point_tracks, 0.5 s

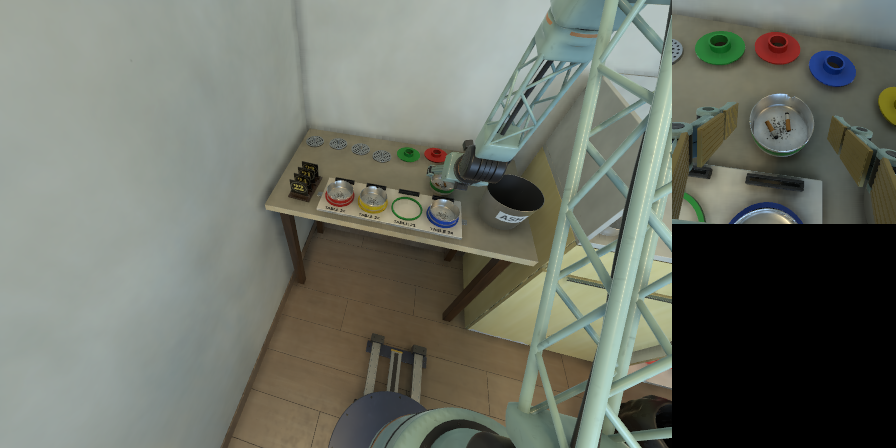R 426 -183 988, 17 -10 98, 97 19 -15, 116. Base. Camera 758, 0 -62 -79
0: (457.4, 171.3, 0.871)
1: (429.8, 171.4, 0.999)
2: (467.5, 177.3, 0.978)
base: (0.000, 0.000, 0.000)

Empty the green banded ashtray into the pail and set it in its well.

0: (453.7, 173.6, 0.914)
1: (427.7, 173.3, 1.042)
2: (463.7, 179.0, 1.021)
